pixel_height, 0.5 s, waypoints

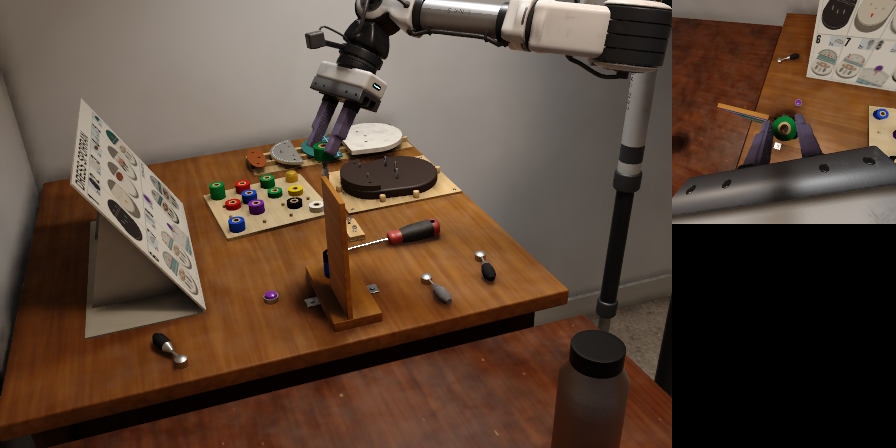R -48 403 1009, -45 79 -40, -67 0 75, 31. Base. Camera 659, -3 48 88, 100 7 0

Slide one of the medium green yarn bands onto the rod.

R326193170500499500496 B500500500
